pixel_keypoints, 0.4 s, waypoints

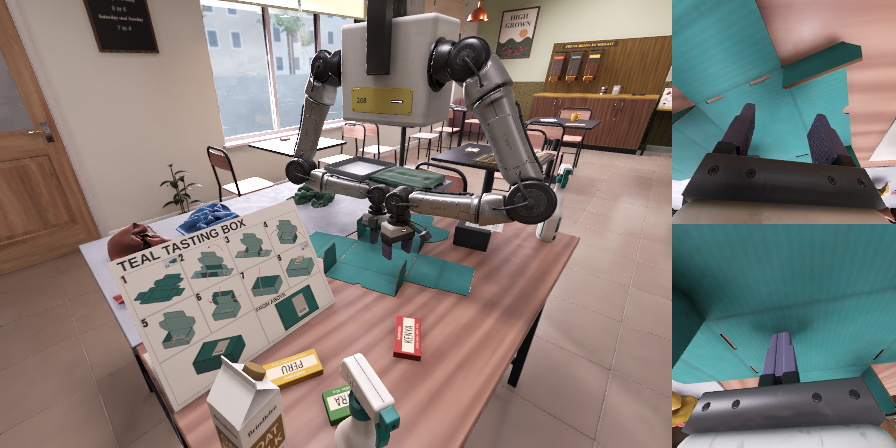R 146 60 1179, -8 96 25, 88 18 -43, 0. L 193 86 989, 2 90 44, -88 23 -42, 65. Base. Camera 613, -3 -90 -44

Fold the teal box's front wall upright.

R543490474533537449540540445 L539523440530585430545565457 B500500500
